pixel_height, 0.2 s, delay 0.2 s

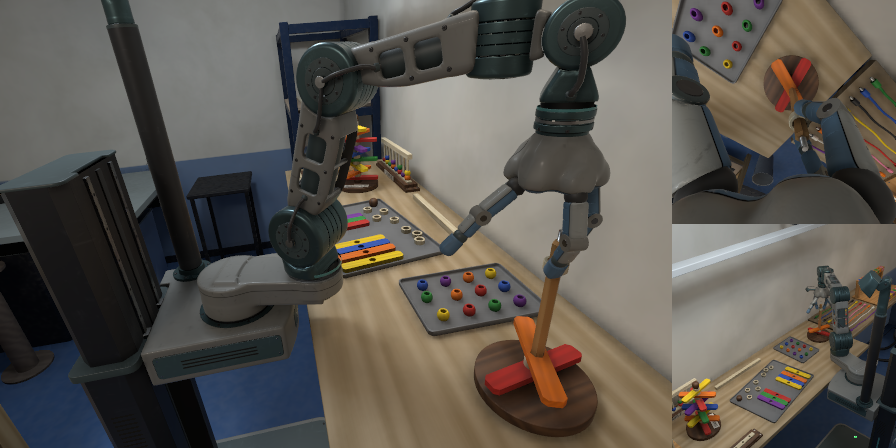R 257 256 426, 0 100 0, 4 0 -100, 140, tips 0 -126 136, 32 0 162, 0 32 162, -125 0 136. Base. Camera 498, -3 42 91, 100 8 0

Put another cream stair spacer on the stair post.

R533279194494500494497t500501500i498500499m500498499r499500499 B500500500
